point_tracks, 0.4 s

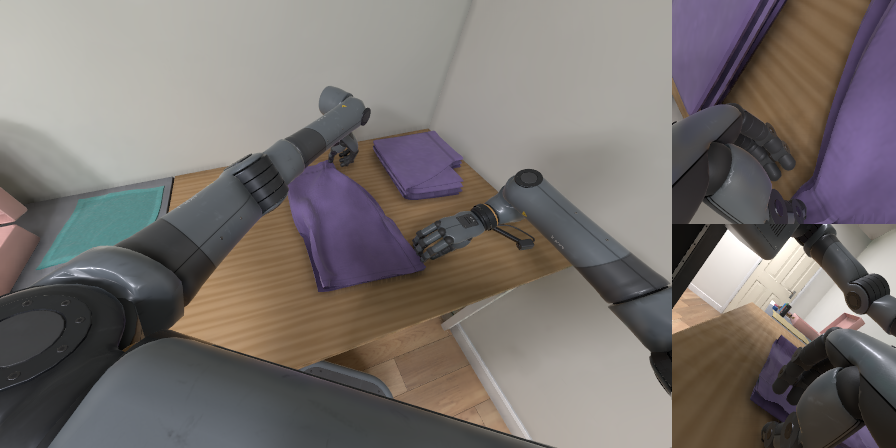R 235 78 564, -47 64 61, -83 -10 -54, 27, tips 17 25 124, 26 69 125, 6 69 124, -15 69 121. L 5 -223 791, -45 39 80, -88 -3 -48, 28, tips 16 -24 123, 26 -69 124, 6 -69 124, -15 -69 121. Base. Head 14 52. Camera 520, 0 -61 -79
0: (467.9, 223.6, 0.491)
1: (433.8, 254.2, 0.577)
2: (422.4, 253.8, 0.551)
3: (0.017, 0.025, 0.124)
4: (0.026, 0.069, 0.125)
5: (0.006, 0.069, 0.124)
6: (-0.015, 0.069, 0.121)
10: (354.1, 135.9, 0.695)
11: (330.3, 158.6, 0.779)
12: (342.3, 160.8, 0.803)
13: (0.016, -0.024, 0.123)
14: (0.026, -0.069, 0.124)
15: (0.006, -0.069, 0.124)
16: (-0.015, -0.069, 0.121)
base: (0.000, 0.000, 0.000)
head: (0.244, 0.909)

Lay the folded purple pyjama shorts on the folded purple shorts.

0: (477.3, 215.0, 0.472)
1: (443.2, 247.9, 0.561)
2: (430.5, 247.4, 0.537)
3: (0.017, 0.024, 0.124)
4: (0.025, 0.069, 0.125)
10: (357.6, 129.0, 0.670)
11: (334.2, 153.7, 0.759)
12: (346.7, 155.5, 0.781)
13: (0.016, -0.025, 0.123)
14: (0.025, -0.070, 0.124)
15: (0.006, -0.070, 0.124)
16: (-0.014, -0.069, 0.121)
base: (0.000, 0.000, -0.001)
head: (0.245, 0.909)
